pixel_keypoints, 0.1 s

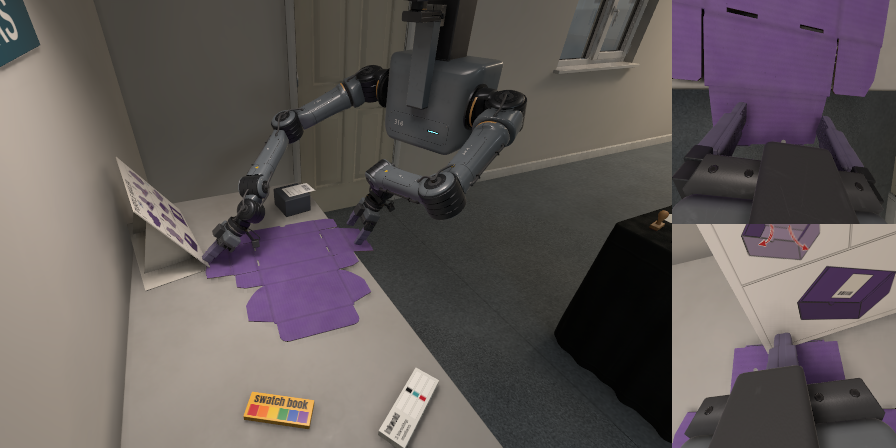R -412 107 1156, -70 71 11, -40 -51 76, 0. L 69 28 1308, -44 73 52, -22 -65 72, 94. Base. Camera 760, 2 -84 -55

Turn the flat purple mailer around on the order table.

R396510500372552501372547501 L534473502514495502522526502 B500500500
